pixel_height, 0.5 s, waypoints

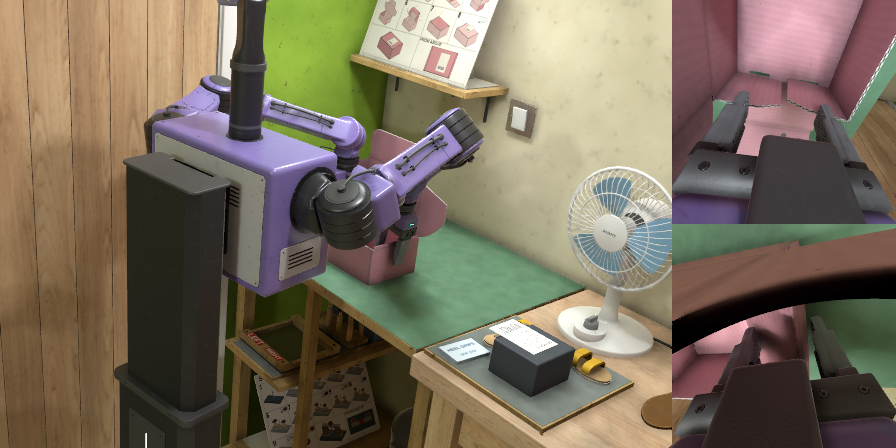R 205 799 1771, -10 99 11, 65 15 -75, 59. L 85 762 1921, 0 100 0, -77 0 -64, 76. Base. Camera 864, 4 38 92, 100 -10 0

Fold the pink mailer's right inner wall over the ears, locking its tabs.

R390266030482500485481 L338215087500500500499 B500500500
